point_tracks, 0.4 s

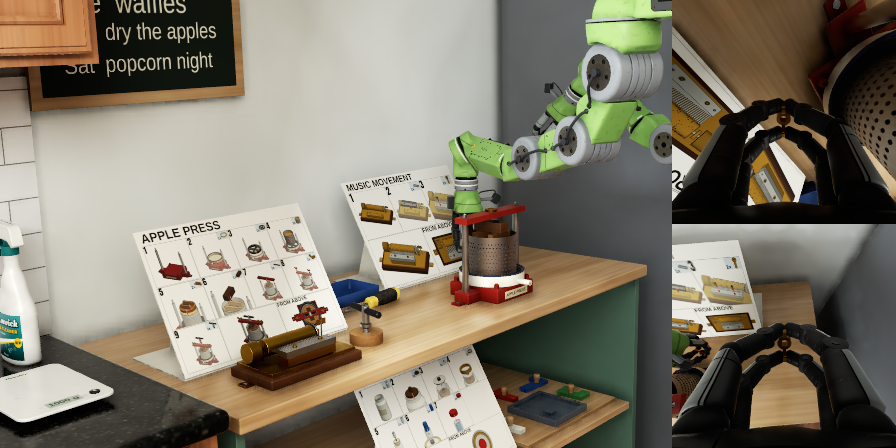R 557 -222 2434, -39 67 63, 76 -15 63, 0, tips 18 -5 146, 18 7 147, -18 7 145, -18 -6 145. L 336 60 2317, 3 98 19, 16 18 -97, 0, tips 18 6 146, 18 -7 146, -18 -7 145, -18 6 145. Base. Camera 592, -4 -98 -19
0: (565.6, 107.3, 2.359)
1: (538.9, 141.1, 2.428)
2: (543.5, 140.5, 2.441)
3: (0.018, -0.005, 0.146)
4: (0.018, 0.007, 0.147)
5: (-0.018, 0.007, 0.145)
6: (-0.018, -0.006, 0.145)
10: (465.4, 200.2, 2.295)
11: (466.8, 247.0, 2.308)
12: (464.5, 245.4, 2.327)
13: (0.018, 0.006, 0.146)
14: (0.018, -0.007, 0.146)
15: (-0.018, -0.007, 0.145)
16: (-0.018, 0.006, 0.145)
base: (0.000, 0.000, 0.000)

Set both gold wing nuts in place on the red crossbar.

0: (565.5, 107.3, 2.359)
1: (538.8, 141.2, 2.428)
2: (543.4, 140.5, 2.441)
3: (0.018, 0.028, 0.122)
4: (0.018, -0.040, 0.107)
5: (-0.018, -0.036, 0.110)
6: (-0.018, 0.035, 0.111)
10: (460.4, 182.2, 2.270)
11: (463.7, 229.5, 2.284)
12: (457.8, 228.4, 2.300)
13: (0.018, -0.027, 0.122)
14: (0.018, 0.039, 0.107)
15: (-0.018, 0.036, 0.110)
16: (-0.018, -0.036, 0.110)
